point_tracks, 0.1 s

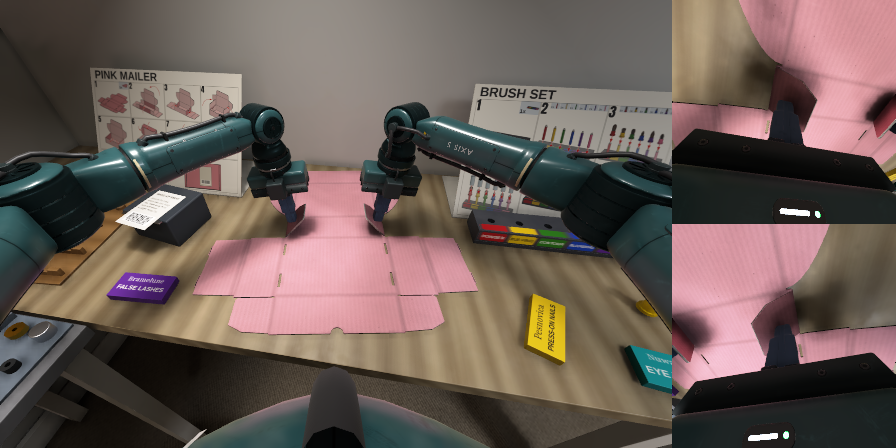R 95 -21 606, -13 74 66, 99 8 10, 0. L -100 -19 604, 14 73 67, 99 -11 -8, 0. Base. Head 0 42. Camera 1216, 0 -74 -67
0: (391.9, 166.9, 0.527)
1: (373.1, 213.4, 0.605)
2: (381.8, 214.1, 0.607)
10: (274.9, 167.8, 0.525)
11: (294.5, 214.1, 0.604)
12: (285.8, 215.1, 0.605)
base: (0.000, 0.000, 0.000)
head: (-0.006, 0.733)

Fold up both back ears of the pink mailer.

0: (390.0, 176.1, 0.541)
1: (369.0, 219.9, 0.618)
2: (377.5, 221.0, 0.621)
10: (276.8, 177.1, 0.539)
11: (298.8, 220.6, 0.616)
12: (290.3, 222.0, 0.619)
